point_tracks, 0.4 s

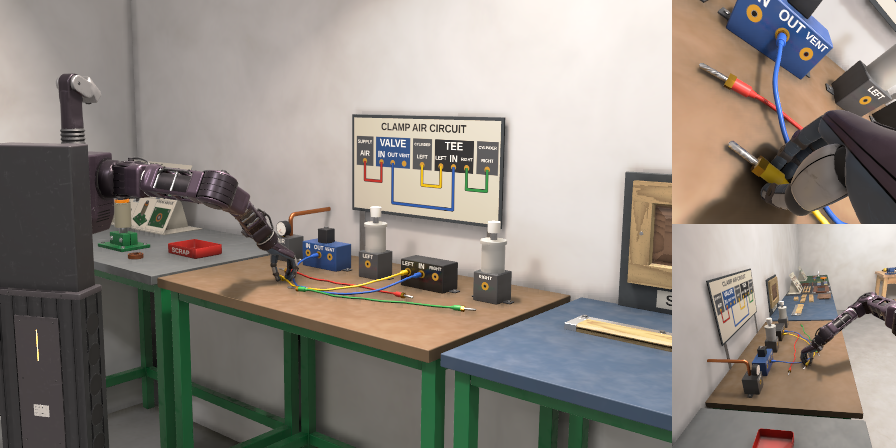R -158 157 2361, -1 98 19, 88 -8 47, 14, tips 14 26 105, 17 52 105, 3 53 105, -11 52 102, -24 55 92. Base. Camera 549, 0 -99 -16
0: (281.5, 236.3, 2.339)
1: (276.3, 276.6, 2.353)
2: (286.8, 275.4, 2.369)
3: (0.014, 0.026, 0.105)
4: (0.017, 0.052, 0.105)
5: (0.003, 0.053, 0.105)
6: (-0.011, 0.052, 0.102)
7: (-0.024, 0.055, 0.092)
base: (0.000, 0.000, 0.000)

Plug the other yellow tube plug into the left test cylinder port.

0: (282.8, 236.8, 2.338)
1: (278.6, 277.0, 2.354)
2: (287.0, 275.9, 2.367)
3: (0.013, 0.028, 0.105)
4: (0.017, 0.050, 0.106)
5: (0.003, 0.045, 0.105)
6: (-0.011, 0.043, 0.103)
7: (-0.023, 0.045, 0.092)
